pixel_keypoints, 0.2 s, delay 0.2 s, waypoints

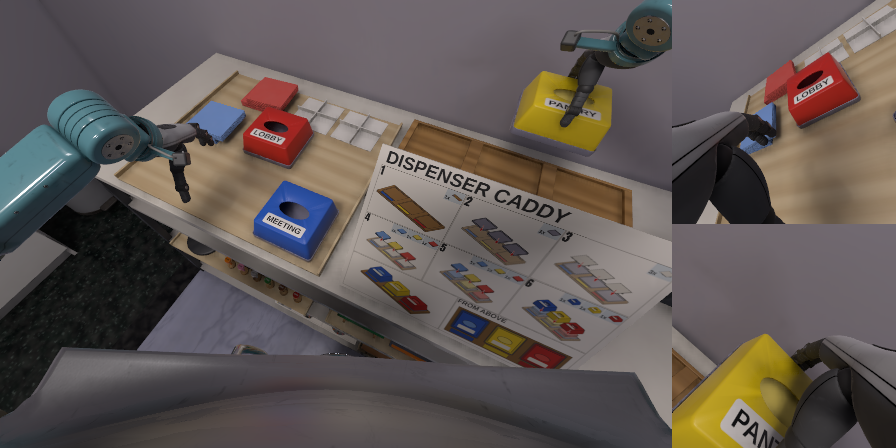R 447 -238 528, 9 50 86, 47 -78 41, 96, tips 15 -22 117, 21 116 119, 5 116 120. L -283 -111 569, 0 51 86, -4 86 -51, 96, tips 15 28 113, 21 -121 114, 4 -122 115. Base. Camera 565, 0 -51 -86

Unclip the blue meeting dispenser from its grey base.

R781210498727342498734287499t499511504i499490504m500496501 L333347499355452499371388499t500500500m500500501 B500501500
